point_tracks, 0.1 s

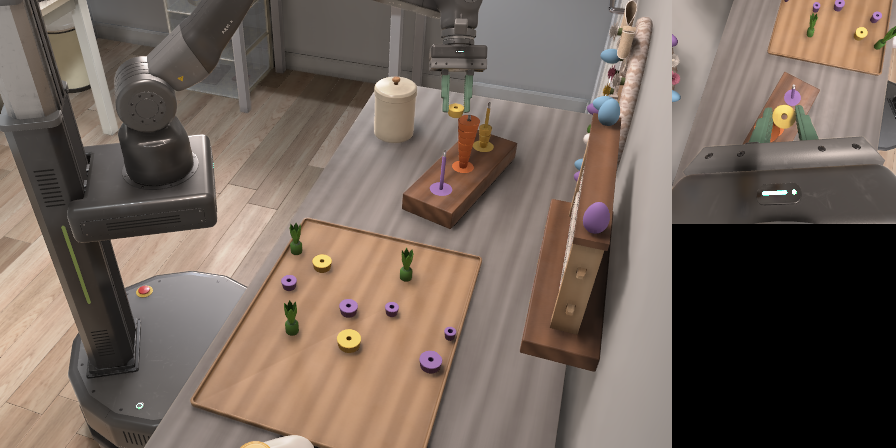R 245 -240 1413, -2 100 9, -100 -2 3, 32. Base. Camera 934, -1 -77 -64
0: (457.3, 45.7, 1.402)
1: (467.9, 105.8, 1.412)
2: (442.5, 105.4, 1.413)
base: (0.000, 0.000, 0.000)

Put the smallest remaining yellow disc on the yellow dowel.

0: (470.0, 34.4, 1.427)
1: (474.6, 93.3, 1.438)
2: (464.9, 93.4, 1.438)
